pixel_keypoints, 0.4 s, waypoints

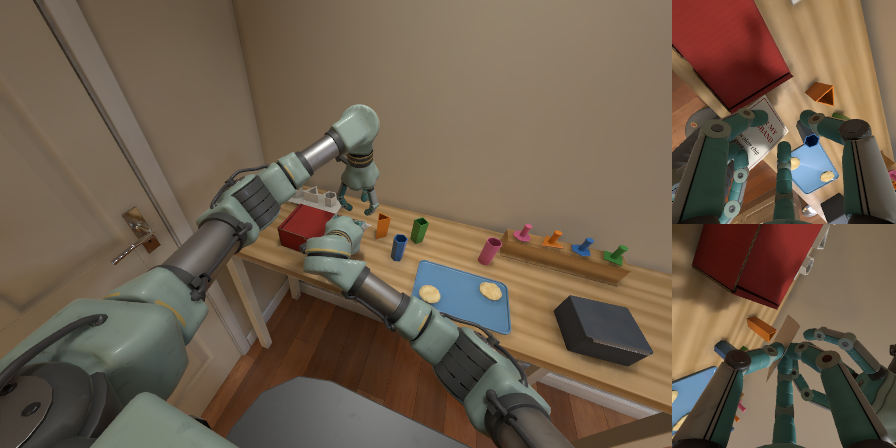R 37 5 682, 22 -23 95, 19 -94 -28, 0, tips 0 -8 147, 6 4 146, -6 5 146. L 68 -53 724, 8 64 76, 40 -72 56, 42, tips 0 29 147, 25 -15 147, -25 -14 147. Base. Head 23 41. Camera 626, 0 -75 -66

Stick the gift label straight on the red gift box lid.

R504521500512507500514496500t500507496i492495496m508495495 L523419499528457503519484496t500500500i500500500m500500500 B539591499
